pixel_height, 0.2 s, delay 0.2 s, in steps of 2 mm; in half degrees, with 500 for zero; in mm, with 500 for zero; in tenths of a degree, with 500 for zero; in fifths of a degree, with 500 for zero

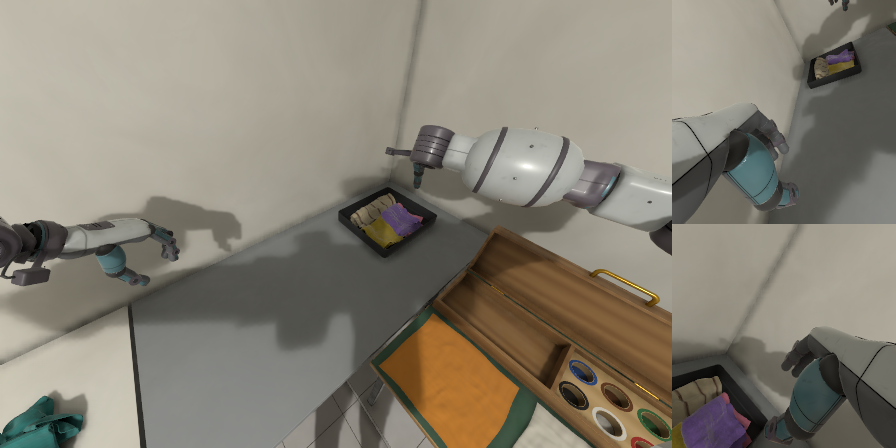R 292 380 685, 18 93 33, 43 -38 82, 80, tips 21 8 153, 30 108 155, 6 108 155. L -413 416 317, 3 100 8, -38 8 -92, 49, tips 21 -23 153, 30 -92 155, 6 -92 154. Base. Head -10 42. Camera 1514, 0 67 74, 100 0 0

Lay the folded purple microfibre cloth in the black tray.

R433163586500487500501t500500500i500500500m500500500 L155264550500500500501t501501500i500499500m500499500 B500500500 E500500
